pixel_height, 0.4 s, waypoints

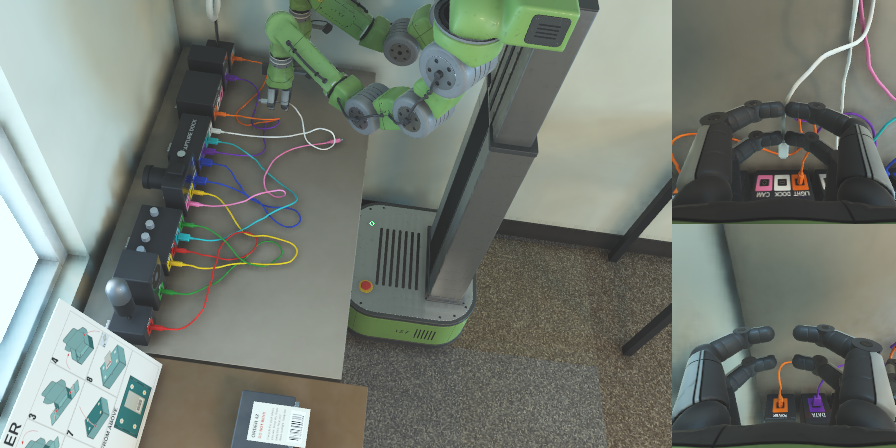R -12 1262 1433, 0 100 0, -12 0 -99, 17, tips 18 -17 131, 18 17 130, -18 17 131, -18 -16 131. L -56 1279 1262, -1 100 -4, -11 -4 -99, 0, tips 19 8 130, 18 -7 130, -18 -8 130, -18 8 130. Base. Camera 1337, 6 82 56, 100 -8 0

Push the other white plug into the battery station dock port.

R297058074500500500501t500500500i500500500m500499500r500499499 L279104057t500496498i500506497m500505497r500495498 B514500500
